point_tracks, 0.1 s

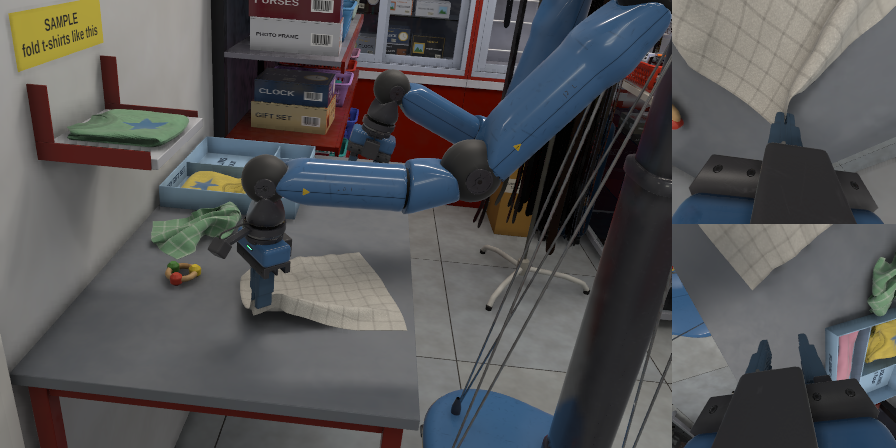R 46 -91 1321, -31 85 43, -95 -31 -6, 40. L -128 127 1016, -9 88 47, 57 43 -70, 2. Base. Camera 1443, 7 -90 -43
0: (374.0, 132.8, 1.269)
1: (368.7, 186.4, 1.322)
2: (343.0, 177.8, 1.319)
10: (262.8, 236.3, 0.959)
11: (263.6, 300.6, 1.008)
12: (257.3, 293.9, 1.024)
base: (0.000, 0.000, 0.000)

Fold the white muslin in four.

10: (257.0, 237.3, 0.956)
11: (256.8, 301.4, 1.005)
12: (251.6, 295.1, 1.019)
